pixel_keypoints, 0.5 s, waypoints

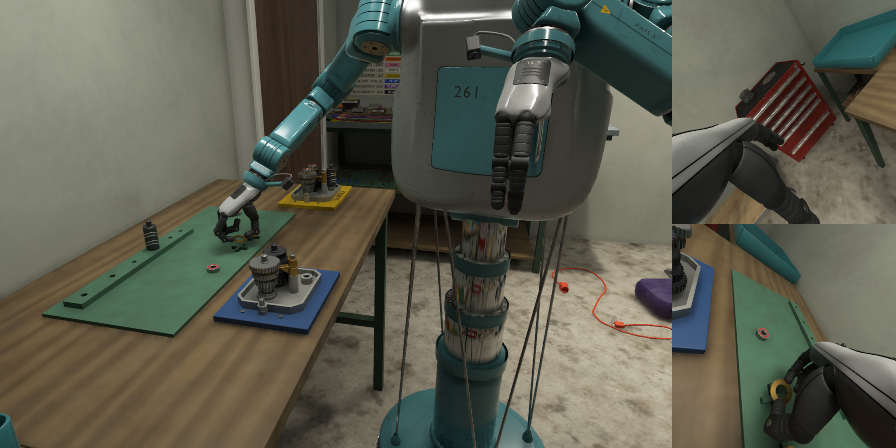R -233 42 1116, 2 93 37, -87 20 -45, 15, tips 17 25 106, 17 66 107, 7 44 70. L 198 -46 531, 2 93 37, 40 -34 85, 96, tips 15 12 123, 21 -106 124, 4 -106 125. Base. Camera 471, -2 -93 -37

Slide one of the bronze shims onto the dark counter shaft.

R399433404410511406398514410t500502499i500496500m500500495 L684275500 B500500500
